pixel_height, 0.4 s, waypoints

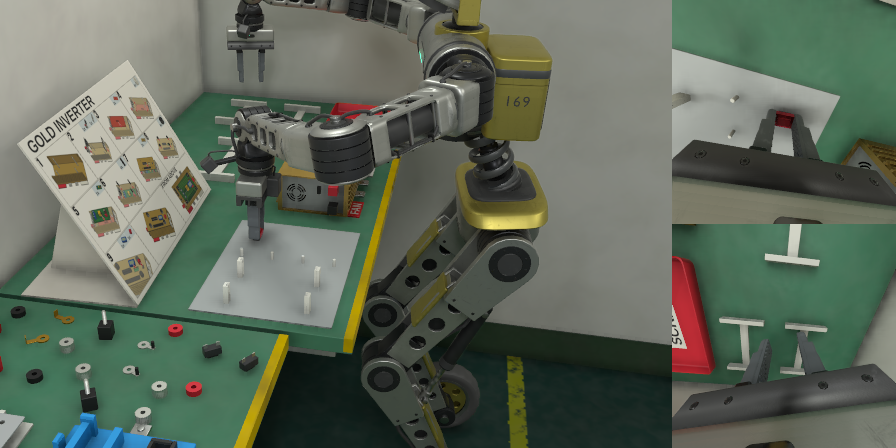R -191 575 1801, 0 100 0, -99 0 -15, 37. L -128 690 1238, -1 100 0, 13 0 99, 23. Base. Camera 710, 2 48 88, 100 -3 0

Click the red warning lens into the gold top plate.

R250076136500500500500 L255220037500500500477 B500500500
